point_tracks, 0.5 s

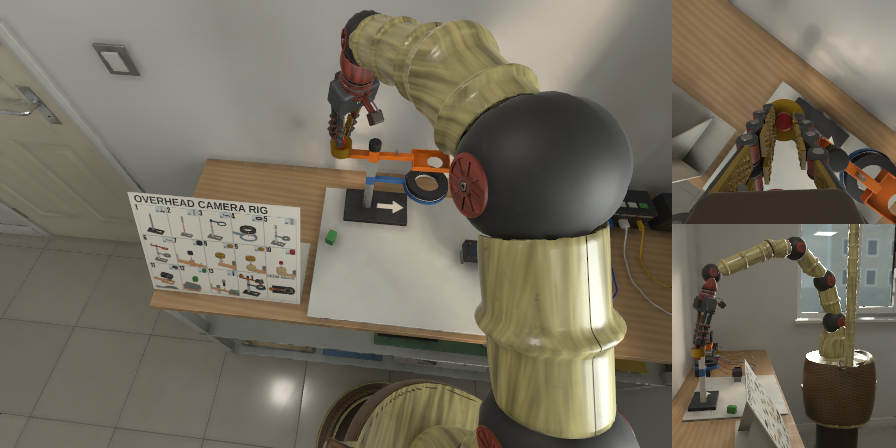R 15 -222 807, -13 30 95, 83 -49 27, 20. Camera 1729, 0 -51 -86
0: (349.6, 100.2, 0.694)
1: (334.2, 135.5, 0.802)
2: (347.8, 128.7, 0.813)

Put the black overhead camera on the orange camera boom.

0: (349.7, 99.6, 0.692)
1: (330.9, 136.6, 0.798)
2: (351.2, 126.6, 0.814)
